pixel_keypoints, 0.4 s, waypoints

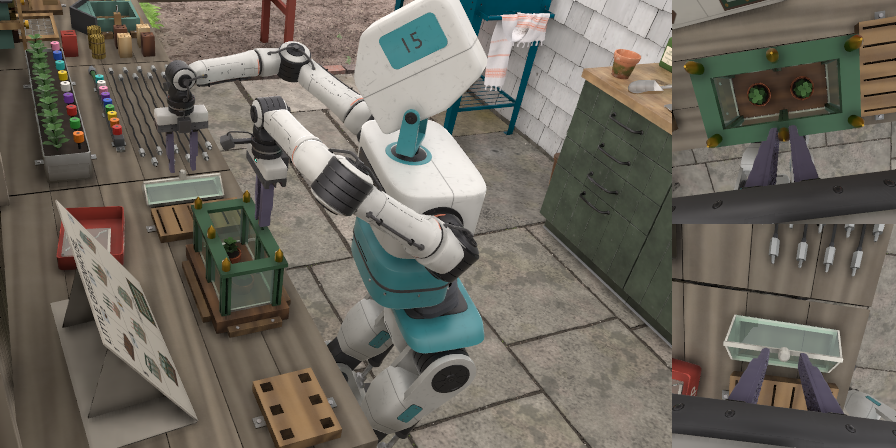R -411 -155 1844, -11 81 58, 92 -14 37, 45. L -163 -15 1530, -12 81 58, -39 -57 72, 17. Base. Camera 1079, 11 -81 -58

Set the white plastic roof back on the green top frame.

R347364506342423511352421502 L428428505423487508429506502 B500500500
